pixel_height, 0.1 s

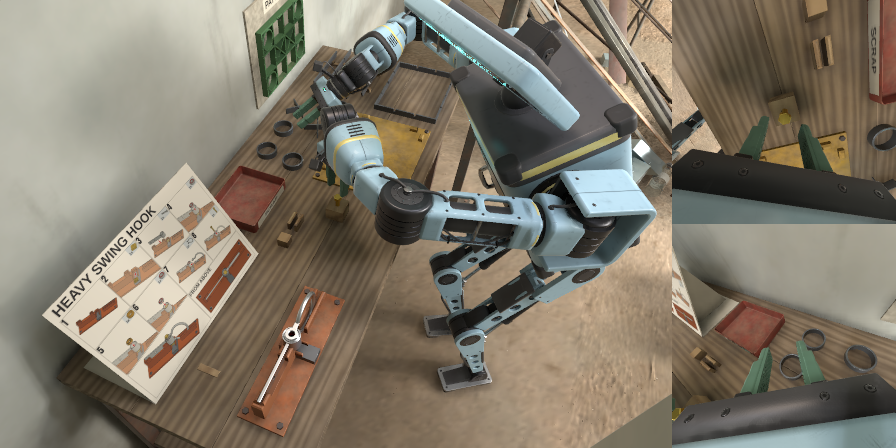R -94 841 1079, -78 58 -25, -31 0 95, 35. L 11 889 863, 0 100 -2, -62 1 78, 42. Base. Camera 1001, 1 77 64, 100 -1 0

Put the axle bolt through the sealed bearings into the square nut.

R299118160 L336187104501500500500 B500500500
